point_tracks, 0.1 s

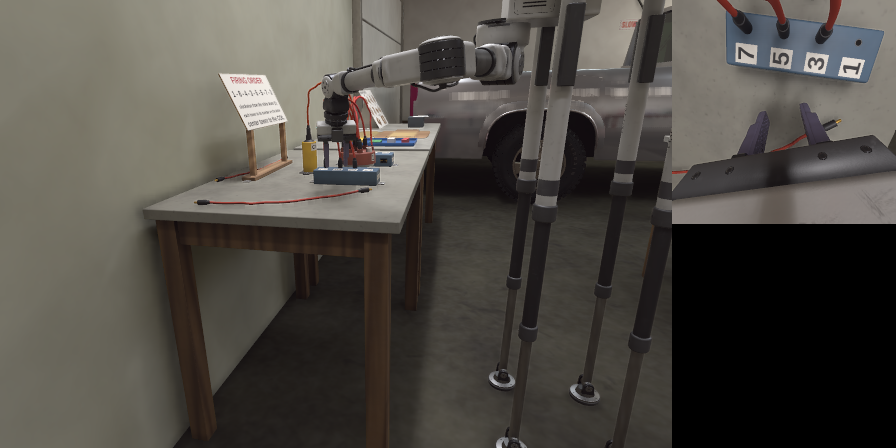R 1 -186 1281, 1 87 50, 100 -5 8, 44. Base. Camera 1102, -3 -95 -31
0: (335.1, 121.9, 1.221)
1: (324.8, 161.6, 1.278)
2: (345.9, 160.7, 1.283)
base: (0.000, 0.000, 0.000)

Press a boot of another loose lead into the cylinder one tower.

0: (339.8, 121.6, 1.229)
1: (330.0, 163.4, 1.261)
2: (349.7, 161.5, 1.283)
